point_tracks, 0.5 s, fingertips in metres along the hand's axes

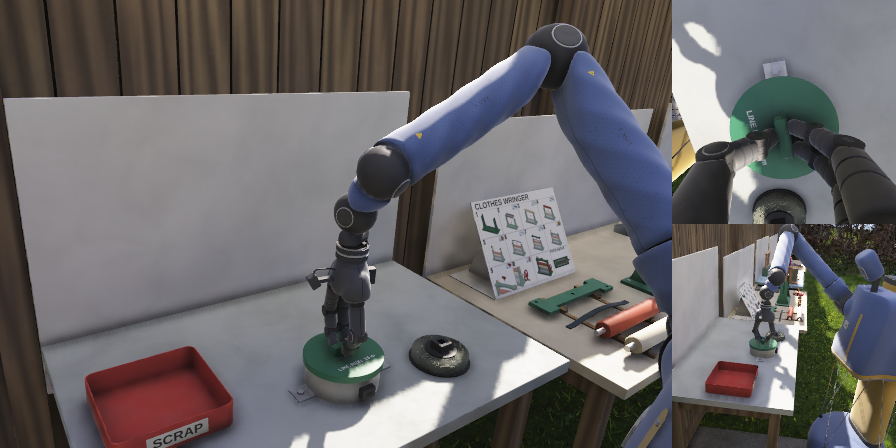R 16 227 1027, -7 94 34, -37 -34 86, 12, tips 0 -17 176, 15 13 178, -15 22 177. Base. Camera 652, 6 -94 -35
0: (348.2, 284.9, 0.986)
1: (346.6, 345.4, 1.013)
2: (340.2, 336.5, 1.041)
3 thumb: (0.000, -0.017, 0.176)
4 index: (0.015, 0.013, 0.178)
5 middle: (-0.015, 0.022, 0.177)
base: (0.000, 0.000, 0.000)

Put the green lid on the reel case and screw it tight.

0: (348.2, 285.1, 0.986)
1: (340.7, 343.3, 1.020)
2: (346.6, 339.0, 1.035)
3 thumb: (0.000, 0.007, 0.164)
4 index: (0.015, -0.007, 0.169)
5 middle: (-0.015, 0.003, 0.170)
